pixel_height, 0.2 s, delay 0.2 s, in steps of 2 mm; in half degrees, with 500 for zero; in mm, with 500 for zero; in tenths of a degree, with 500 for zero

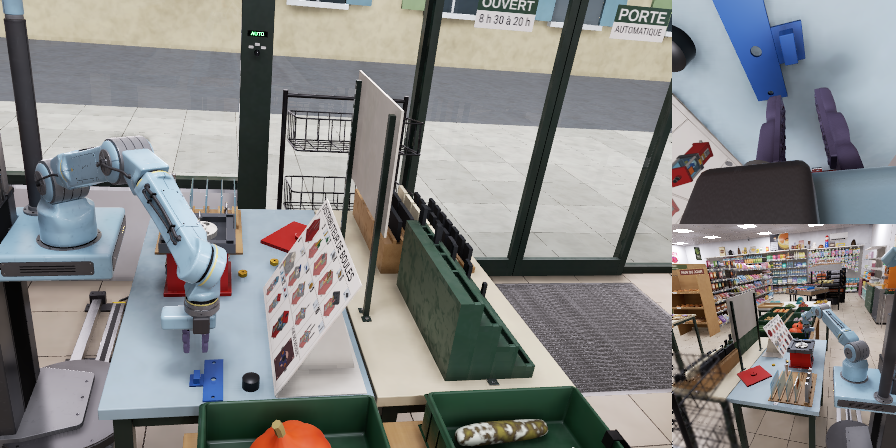R -207 752 986, 0 100 0, -98 0 -17, 24. Base. Camera 1625, 4 42 91, 100 -9 0

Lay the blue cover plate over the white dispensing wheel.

R201363422500500500500 B500500500
